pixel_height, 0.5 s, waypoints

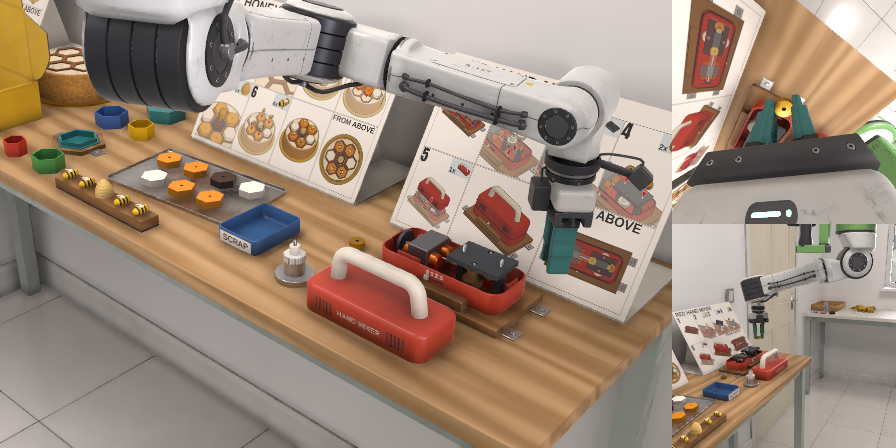R 315 612 1045, 0 100 0, 0 0 -100, 24. Base. Camera 722, 2 48 88, 100 -3 0

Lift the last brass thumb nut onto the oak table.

R564304044500580499476 B500500500
